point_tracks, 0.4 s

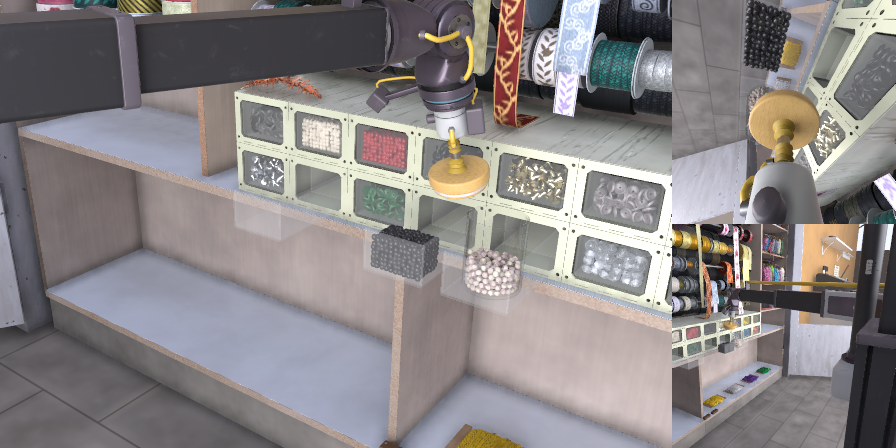R 160 -72 957, 20 83 53, 11 -55 83, 0. Camera 1041, 1 -92 -40
0: (445.4, 84.0, 0.894)
1: (456.6, 172.2, 0.949)
2: (456.3, 164.8, 0.965)

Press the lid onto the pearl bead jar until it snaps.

0: (506.5, 94.4, 0.882)
1: (497.9, 189.7, 0.921)
2: (496.7, 184.2, 0.939)
